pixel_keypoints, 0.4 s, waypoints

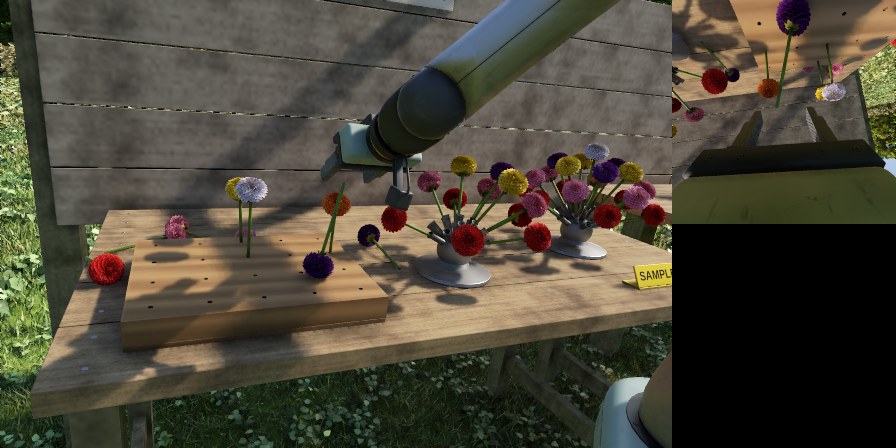R 19 -78 689, -40 25 88, -91 -1 -41, 63. Base. Camera 349, 8 -95 -30

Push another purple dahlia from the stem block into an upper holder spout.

R486412463514451462462440513 B500500500
